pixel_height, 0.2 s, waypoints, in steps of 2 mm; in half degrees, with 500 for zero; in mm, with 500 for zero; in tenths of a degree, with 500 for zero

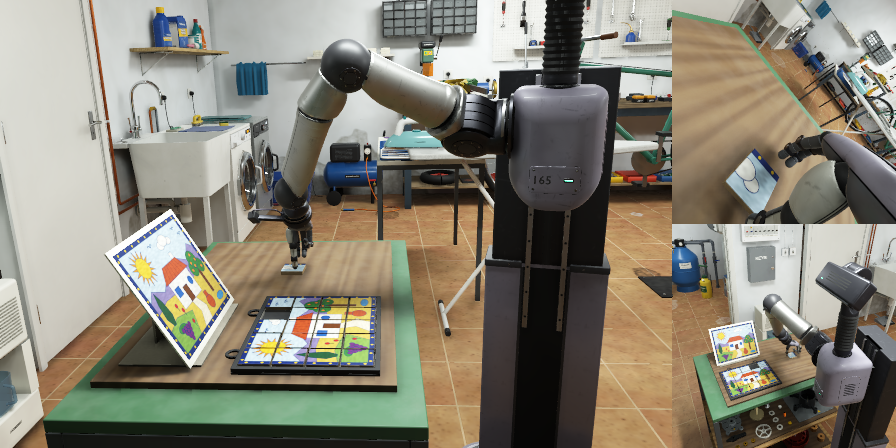R -101 422 1224, 0 100 0, 12 0 99, 63, tips 13 1 104, 20 77 105, 6 77 105, -8 34 56. Base. Camera 1266, -1 27 96, 100 4 0

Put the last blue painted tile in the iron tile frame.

R297258420500500500501t500500500i500500500m500500500r500500500 B500500500
